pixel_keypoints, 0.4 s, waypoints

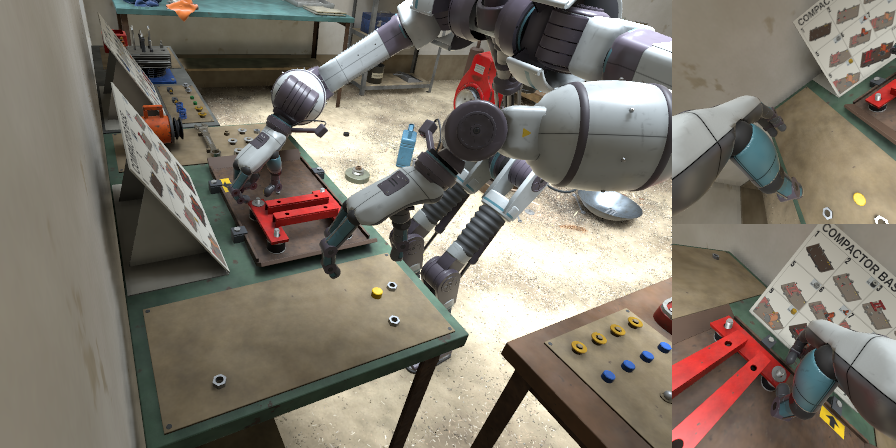R -192 -60 1024, -13 81 57, -74 30 -60, 23, tips 24 28 134, 25 88 135, 8 54 93. L 48 54 694, -12 81 57, 93 -12 36, 97, tips 22 0 153, 33 -117 155, 9 -116 155. Base. Camera 608, 12 -81 -57

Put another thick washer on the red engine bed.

R413345612419408598406410613t500501500i500500500m500500500 L541454501t500500500i500500500m500500500
